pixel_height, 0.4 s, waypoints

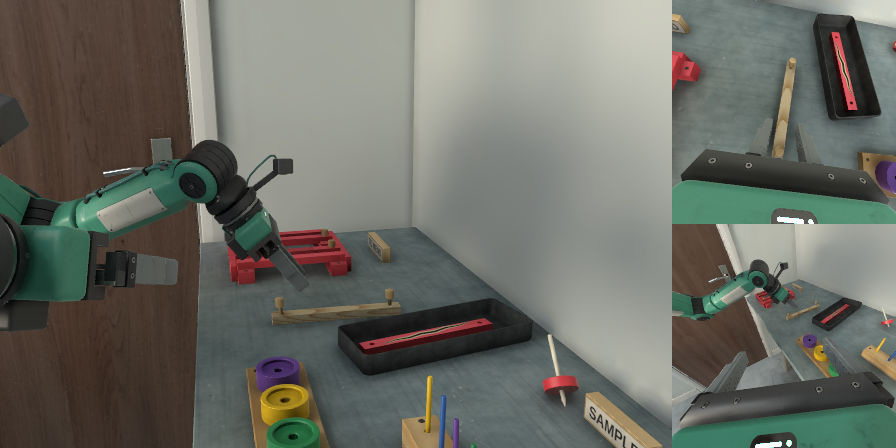R -201 165 483, 21 37 91, 98 -3 -22, 110. L -64 316 872, 59 80 9, 16 0 -99, 34. Base. Camera 386, -1 26 97, 100 2 0

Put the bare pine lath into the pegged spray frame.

R098269221500500500500 L311287051500500500500 B499499500
